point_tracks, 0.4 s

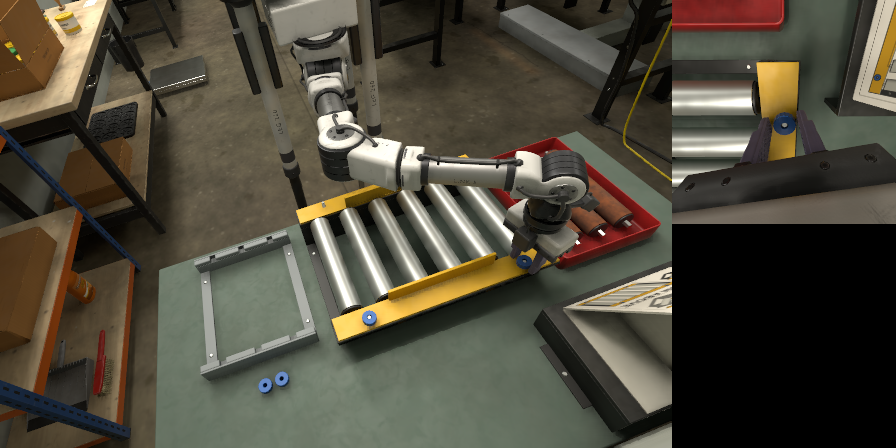R 377 71 730, 15 64 76, 50 62 -61, 35. Base. Camera 768, -15 -63 -76
0: (541.4, 220.1, 0.639)
1: (513.5, 249.6, 0.747)
2: (535.9, 268.4, 0.714)
base: (0.000, 0.000, 0.000)

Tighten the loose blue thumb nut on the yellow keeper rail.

0: (541.1, 220.1, 0.639)
1: (509.7, 259.5, 0.734)
2: (539.1, 258.3, 0.726)
